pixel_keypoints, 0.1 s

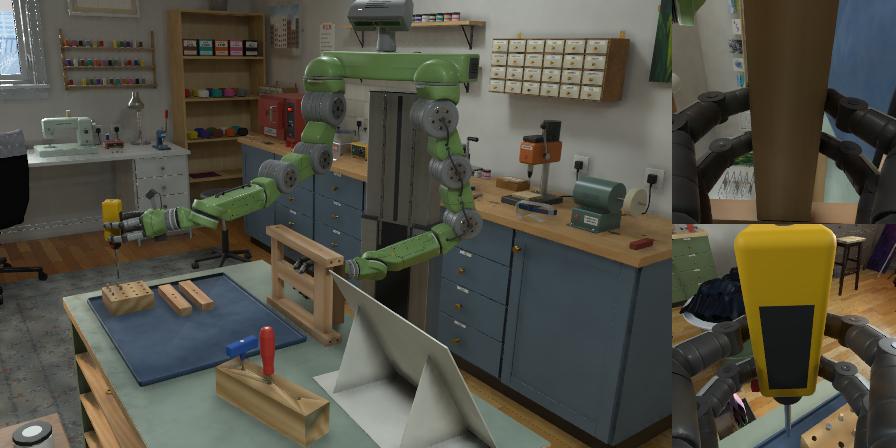R -596 13 1631, -99 16 2, -2 -28 96, 34, tips 18 -23 144, 18 27 145, -18 27 145, -18 -23 144. L -102 153 1715, -86 11 -50, -3 96 27, 42, tips 19 31 144, 18 -27 144, -18 -27 144, -18 31 145. Base. Camera 747, 2 -96 -28

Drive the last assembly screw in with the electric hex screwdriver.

R316506523272518532277512523t500546469i500440456m500439455r500558451 L500571500463592499463569501t499452475i500559458m500558458r500437455 B500500500
